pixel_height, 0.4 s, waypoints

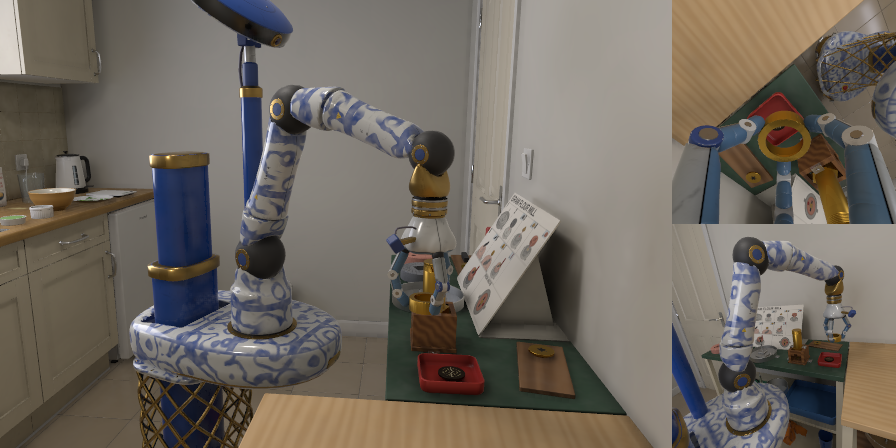R 156 305 847, 0 100 0, -25 0 97, 52, tips 0 -33 146, 29 17 146, -30 17 146. Base. Camera 468, 0 20 98, 100 0 0

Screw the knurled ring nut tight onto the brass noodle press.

R434244224500468500485t500513496i482490493m518490493 B500500500
